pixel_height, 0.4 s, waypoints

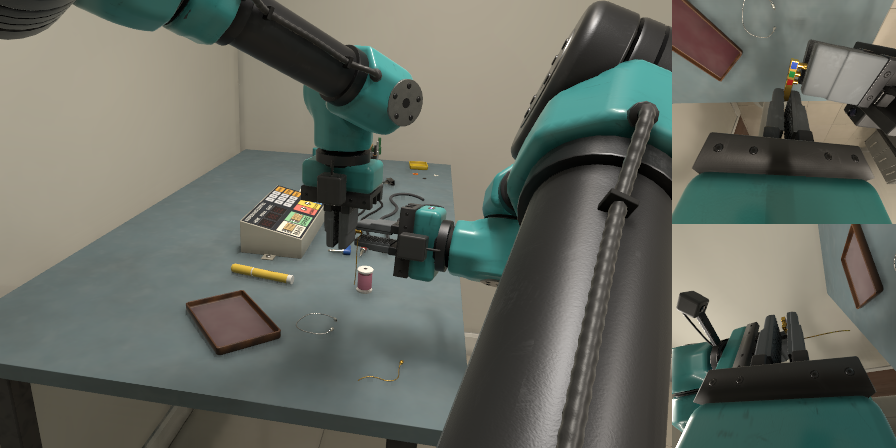R 53 271 708, -93 1 37, -5 99 -16, 11. L 16 262 673, 1 100 0, 93 -1 -37, 6. Camera 437, 1 34 94, 100 -4 0

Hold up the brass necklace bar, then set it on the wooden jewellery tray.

R366232166588499464500 L340234174500500500495
